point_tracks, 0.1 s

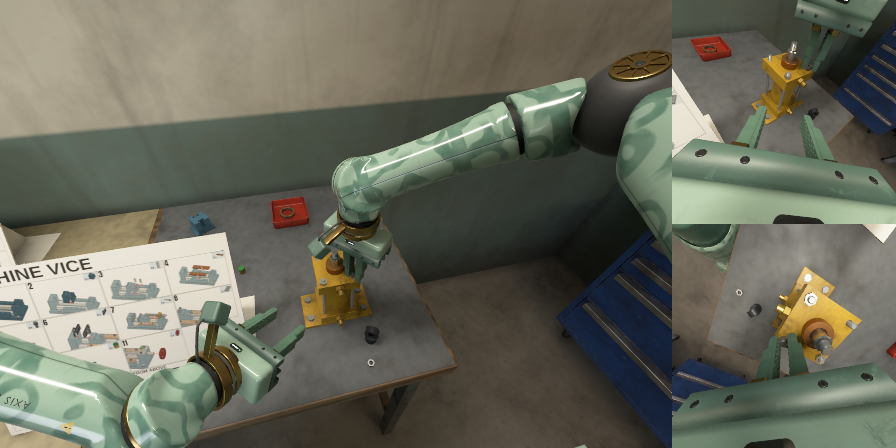R 36 94 558, 0 73 69, -83 -39 41, 12. L -86 166 471, 47 -16 87, 84 37 -39, 48. Base. Head -13 44. Camera 618, 0 -72 -69
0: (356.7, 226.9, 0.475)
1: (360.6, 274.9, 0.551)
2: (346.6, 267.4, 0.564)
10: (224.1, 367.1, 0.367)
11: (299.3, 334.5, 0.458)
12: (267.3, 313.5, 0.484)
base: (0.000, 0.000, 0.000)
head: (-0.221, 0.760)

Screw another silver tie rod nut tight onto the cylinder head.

0: (356.0, 226.1, 0.475)
1: (363.4, 275.6, 0.548)
2: (342.7, 264.6, 0.567)
10: (224.0, 366.9, 0.367)
11: (299.1, 334.4, 0.458)
12: (267.2, 313.5, 0.485)
